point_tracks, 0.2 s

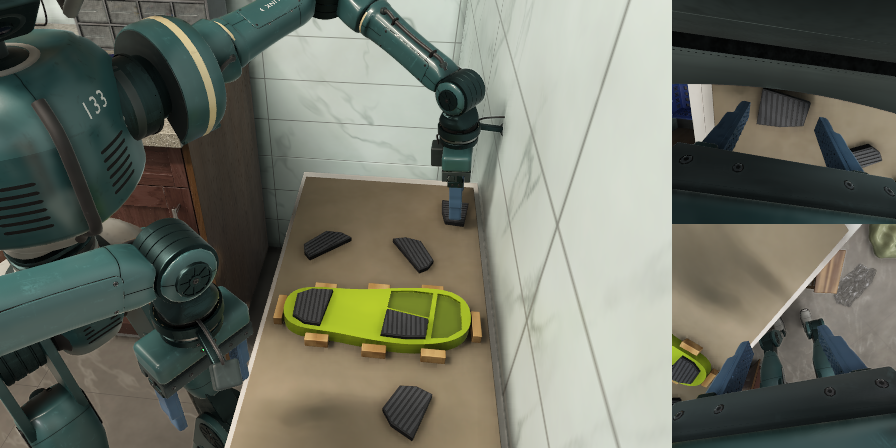R -144 192 646, 1 76 65, -68 48 -55, 77. L 219 -47 1030, 10 78 62, -22 62 -75, 77. Base. Camera 683, -1 -77 -64
0: (190.7, 322.8, 0.569)
1: (241.9, 365.1, 0.673)
2: (172.9, 419.8, 0.619)
10: (457.6, 139.9, 0.956)
11: (454.0, 213.8, 0.993)
12: (457.3, 182.1, 1.066)
base: (0.000, 0.000, 0.000)

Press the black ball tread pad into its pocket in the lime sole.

0: (190.8, 322.8, 0.569)
1: (242.0, 365.1, 0.673)
2: (173.0, 419.8, 0.619)
10: (455.7, 147.6, 0.967)
11: (452.0, 219.9, 1.005)
12: (455.8, 189.1, 1.076)
